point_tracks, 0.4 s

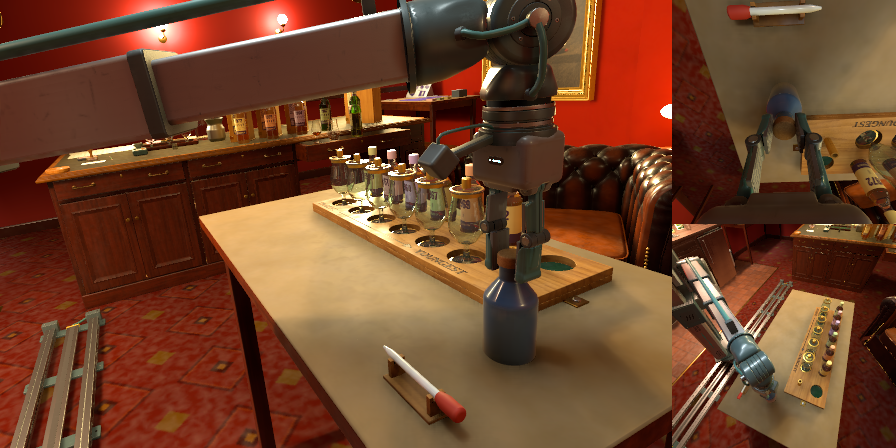R 185 38 461, 9 94 32, -44 -25 87, 28. Base. Camera 309, -9 -95 -31
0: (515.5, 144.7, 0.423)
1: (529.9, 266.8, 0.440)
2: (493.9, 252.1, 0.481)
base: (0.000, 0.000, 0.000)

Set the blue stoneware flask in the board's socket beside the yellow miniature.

0: (516.1, 139.3, 0.422)
1: (519.2, 257.4, 0.451)
2: (504.3, 251.5, 0.468)
